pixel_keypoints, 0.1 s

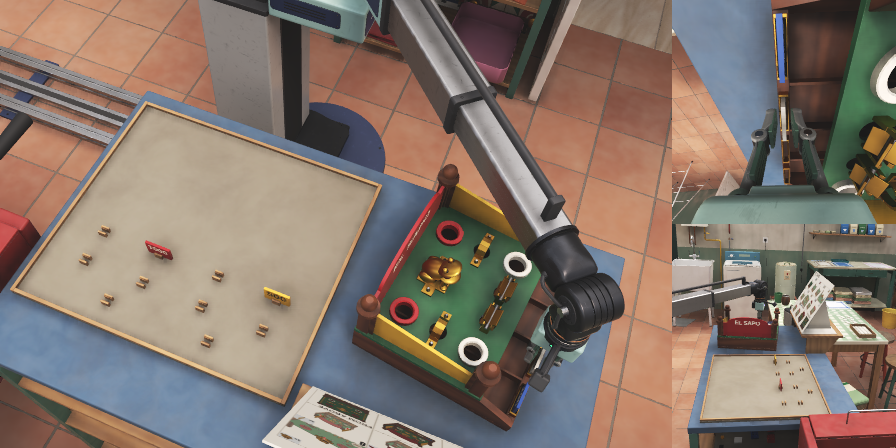R 343 225 1139, -4 51 86, -86 -45 23, 18. Base. Camera 1147, 4 -50 -86

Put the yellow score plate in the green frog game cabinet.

R727655493 B500500500
